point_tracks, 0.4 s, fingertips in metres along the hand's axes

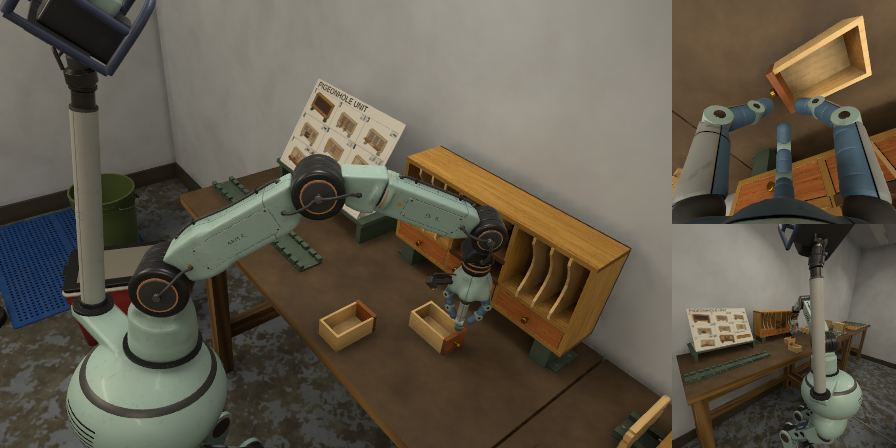R 285 216 1203, -6 82 57, 40 -51 76, 27, tips 0 -22 146, 19 11 147, -18 11 146. Base. Camera 943, 6 -82 -57
0: (471.3, 278.1, 1.134)
1: (458.0, 324.8, 1.185)
2: (462.6, 311.6, 1.221)
3 thumb: (0.000, -0.022, 0.146)
4 index: (0.019, 0.011, 0.147)
5 middle: (-0.018, 0.011, 0.146)
base: (0.000, 0.000, 0.000)

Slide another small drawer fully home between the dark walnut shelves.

0: (465.9, 295.1, 1.155)
1: (453.0, 340.3, 1.206)
2: (457.7, 326.7, 1.242)
4 index: (0.019, 0.011, 0.146)
